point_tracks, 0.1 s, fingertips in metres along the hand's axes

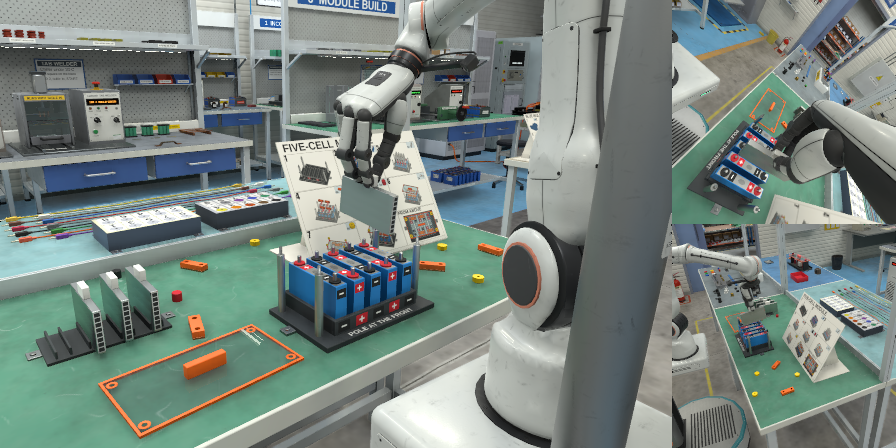R 62 -91 903, -7 93 36, -77 18 -61, 4, tips 21 54 176, 32 80 178, 9 80 177, -14 60 80, -31 60 72. Base. Camera 438, 1 -95 -30
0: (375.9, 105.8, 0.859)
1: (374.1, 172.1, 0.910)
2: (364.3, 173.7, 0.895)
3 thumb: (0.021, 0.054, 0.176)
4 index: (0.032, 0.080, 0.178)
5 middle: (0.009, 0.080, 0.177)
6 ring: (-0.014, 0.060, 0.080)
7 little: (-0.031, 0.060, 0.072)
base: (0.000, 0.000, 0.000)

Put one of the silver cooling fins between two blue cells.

0: (383.5, 120.5, 0.873)
1: (381.6, 185.2, 0.923)
2: (373.7, 186.8, 0.910)
3 thumb: (0.026, 0.094, 0.158)
4 index: (0.029, 0.056, 0.169)
5 middle: (0.007, 0.061, 0.168)
6 ring: (-0.014, 0.061, 0.079)
